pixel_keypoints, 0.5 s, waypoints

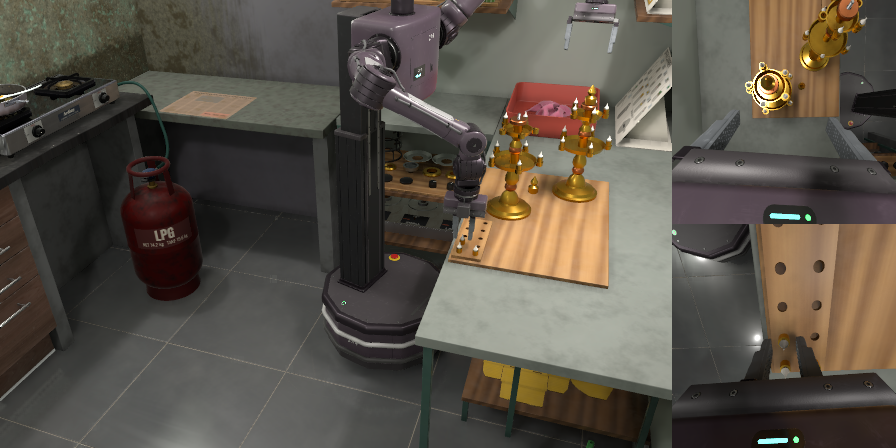R 354 28 1734, 4 86 52, 95 13 -28, 30. L 744 -521 1838, -12 97 21, -90 -19 40, 110. Base. Camera 1763, -4 -86 -51

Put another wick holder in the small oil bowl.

R627465506621521503628522508 L757173500726233500773238500 B500500500
